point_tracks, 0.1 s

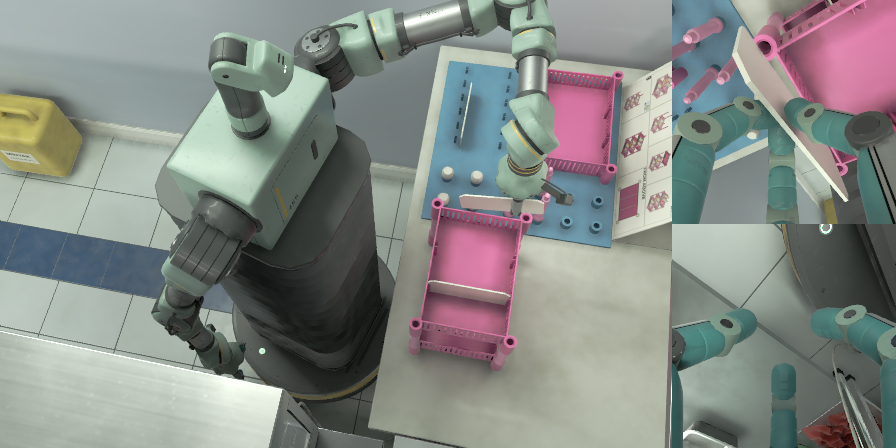R -286 393 1986, 9 32 94, 100 -2 -9, 40, tips 0 -28 147, 24 14 147, -24 14 147. L 349 -47 1361, 14 40 91, -21 90 -37, 1, tips 0 9 147, 7 -5 145, -5 -5 146. Base. Camera 2428, -8 -39 -92
0: (223.5, 356.1, 1.873)
1: (223.2, 362.2, 1.989)
2: (244.1, 362.1, 1.983)
3: (0.000, -0.028, 0.147)
4: (0.024, 0.014, 0.147)
5: (-0.024, 0.014, 0.147)
10: (521.9, 169.4, 1.252)
11: (515.0, 203.4, 1.357)
12: (516.3, 193.8, 1.365)
13: (0.000, 0.009, 0.147)
14: (0.007, -0.005, 0.145)
15: (-0.005, -0.005, 0.146)
base: (0.000, 0.000, 0.000)

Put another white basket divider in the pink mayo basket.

0: (223.6, 356.2, 1.873)
1: (223.2, 362.3, 1.989)
2: (244.2, 362.2, 1.983)
10: (501.6, 198.0, 1.238)
11: (496.6, 230.0, 1.343)
12: (498.0, 220.5, 1.351)
13: (0.000, -0.002, 0.141)
14: (-0.002, 0.002, 0.140)
15: (0.003, 0.005, 0.139)
